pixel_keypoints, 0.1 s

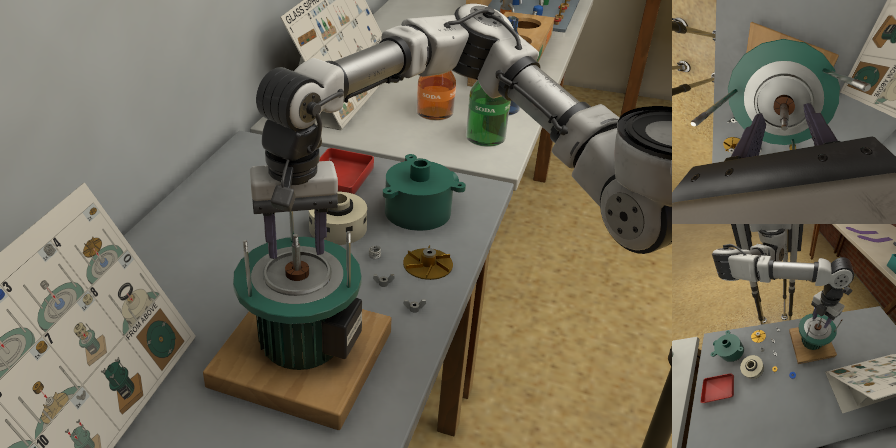R -55 31 1053, 0 82 57, -99 8 -11, 54. Base. Camera 845, -1 -82 -57

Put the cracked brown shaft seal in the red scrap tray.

R457445515486549513434556513
